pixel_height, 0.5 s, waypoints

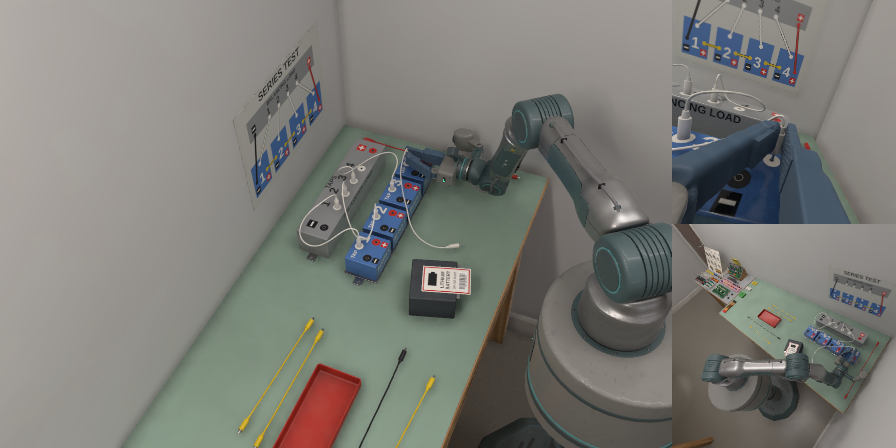R 108 1352 1442, -90 -1 43, 43 0 90, 7. Camera 1447, -5 75 66, 100 7 0

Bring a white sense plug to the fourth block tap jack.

R408154089500500500500
